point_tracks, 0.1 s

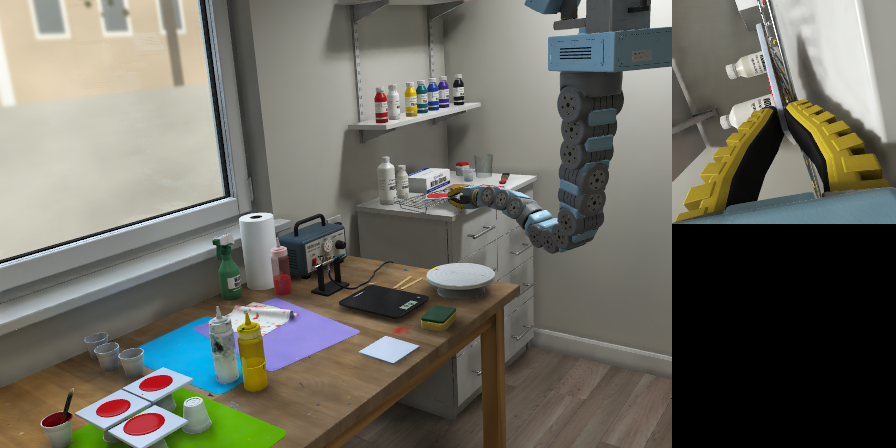R 439 -102 2426, -54 -3 84, 16 98 14, 3. Base. Camera 716, -8 -96 -26
0: (473.1, 196.3, 2.325)
1: (449.9, 193.3, 2.424)
2: (450.7, 199.3, 2.427)
base: (0.000, 0.000, 0.000)

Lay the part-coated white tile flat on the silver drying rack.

0: (472.6, 193.7, 2.326)
1: (449.8, 195.0, 2.428)
2: (451.0, 200.1, 2.428)
